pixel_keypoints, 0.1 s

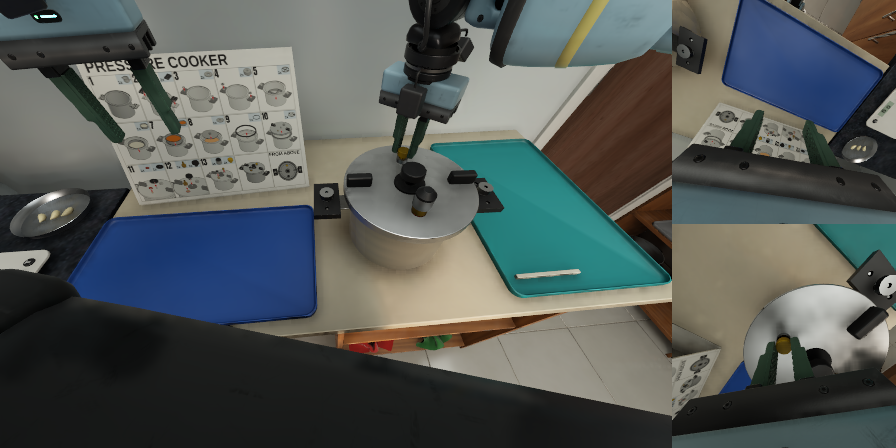R 127 -140 413, 0 59 81, 82 46 -34, 20. L -241 -122 281, 0 60 80, -96 23 -18, 56. Base. Camera 423, 0 -60 -80

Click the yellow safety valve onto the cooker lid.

R587279508562384498573389514 L209148500
